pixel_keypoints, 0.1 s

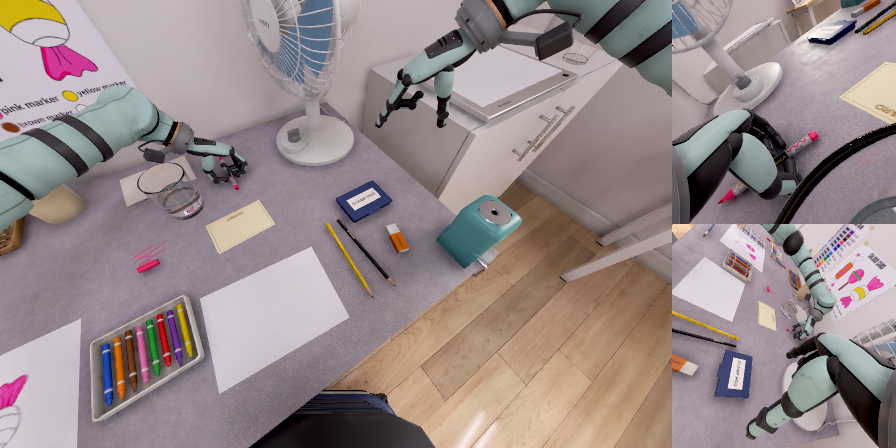R 119 -164 359, 0 55 83, -100 0 0, 61, tips 13 -11 103, 13 89 104, 6 37 62. L -248 -107 542, 14 71 69, -84 45 -30, 9, tips 15 -24 90, 15 -54 91, 5 -36 62. Base. Head 0 33. Camera 390, 0 -55 -83

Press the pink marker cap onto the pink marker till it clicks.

R601202501594346501552347501t500510498i500488496m500500500 L370360504393436505402431501t500496501i500504501m500499499 B500500500
